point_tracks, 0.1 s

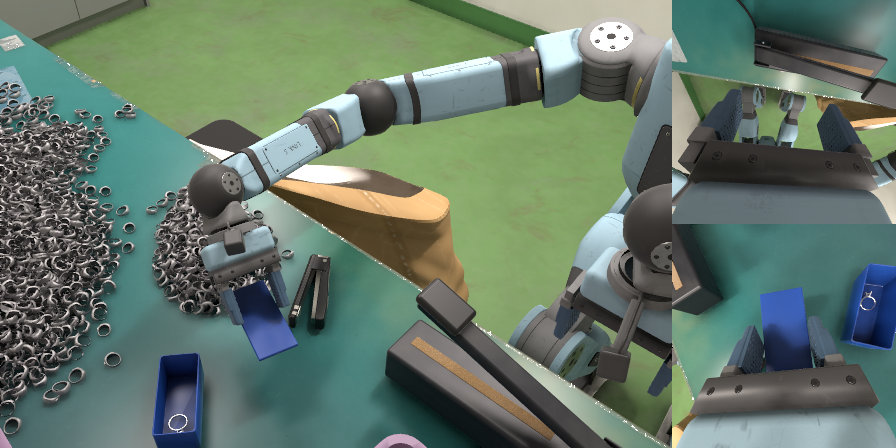R -108 116 944, 35 94 -1, -89 33 -32, 57. L 289 128 702, 0 72 69, -74 -47 48, 94. Camera 851, 0 -72 -69
0: (228.2, 225.7, 0.945)
1: (283.0, 296.4, 0.956)
2: (231.9, 316.5, 0.931)
10: (650.2, 268.7, 0.619)
11: (563.2, 317.3, 0.729)
12: (666.5, 378.2, 0.674)

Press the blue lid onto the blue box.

0: (207.6, 237.5, 0.927)
1: (253.0, 315.9, 0.931)
2: (204.7, 329.2, 0.915)
10: (650.2, 268.8, 0.619)
11: (563.1, 317.2, 0.729)
12: (666.5, 378.1, 0.674)
